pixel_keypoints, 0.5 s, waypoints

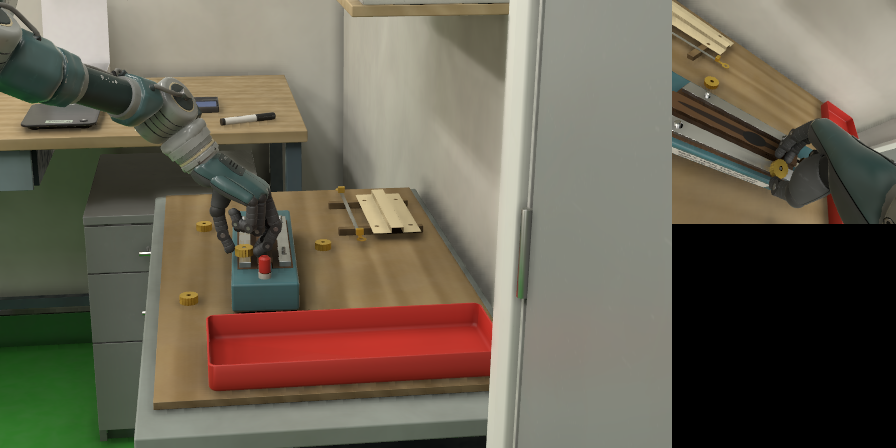R -130 29 1588, -1 95 32, 100 3 -5, 26, tips 15 26 124, 24 67 126, 6 68 126, -10 40 66, -22 39 59. Base. Camera 623, 0 -95 -32

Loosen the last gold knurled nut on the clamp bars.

R407408500402524508414535491t500503500i500493500m500491500r500500500l500500500 B500500500
